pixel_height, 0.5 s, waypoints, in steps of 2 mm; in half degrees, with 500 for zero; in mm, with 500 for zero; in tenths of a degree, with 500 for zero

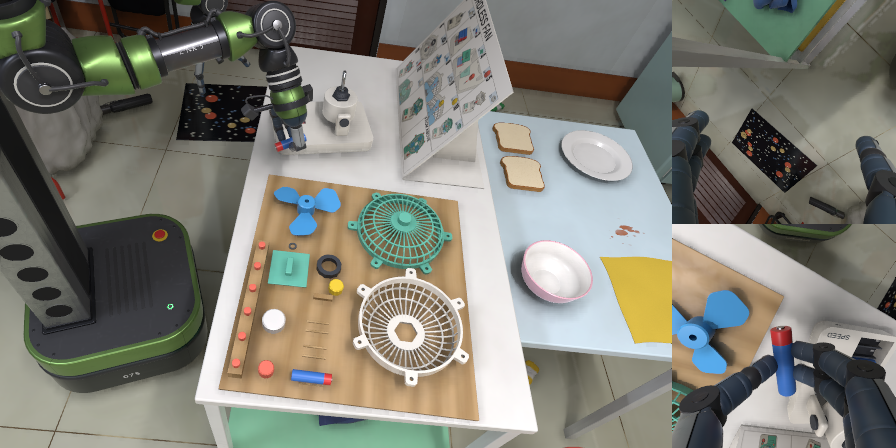R -16 666 725, 5 98 19, -47 -14 87, 11, tips 0 -14 144, 12 14 146, -12 14 146. L -227 858 1181, 32 92 22, -76 39 -52, 126, tips 0 75 145, 12 -74 147, -12 -74 147. Base. Camera 1578, 9 79 61, 99 -11 0

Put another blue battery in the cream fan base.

R285111453492410510489t500514494i500487495m500487495 L222074360500500500500i500500500m500500500 B500500500
